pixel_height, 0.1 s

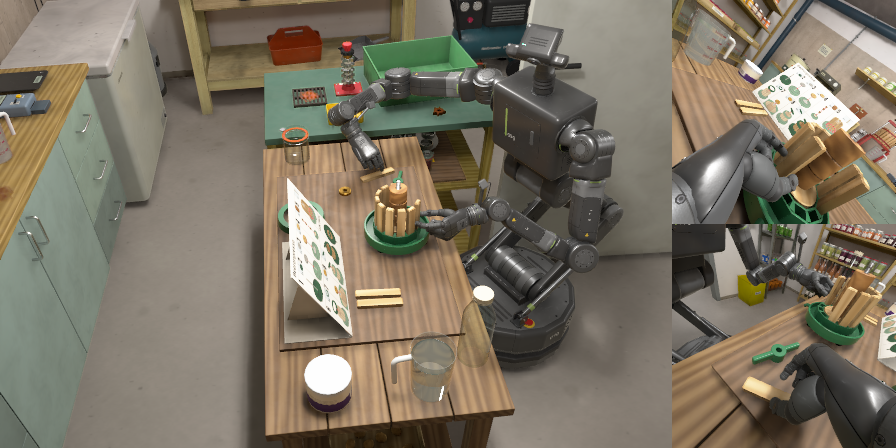R 101 1225 1711, 33 93 16, 44 0 -90, 16, tips 15 25 125, 16 70 126, 6 43 74, -10 40 66, -21 39 60. L 213 1177 1361, -89 18 41, 42 -1 91, 18, tips 15 -24 125, 15 -69 125, 6 -45 65, -10 -43 57, -21 -41 52. Base. Camera 1286, -2 66 75, 100 4 0

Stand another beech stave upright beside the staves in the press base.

R377164062500500500499t500500500i500500500m500500500r500500500l500499500 L426219115499499497503t500500500i499494500m500500500r500500500l500500500 B500500500
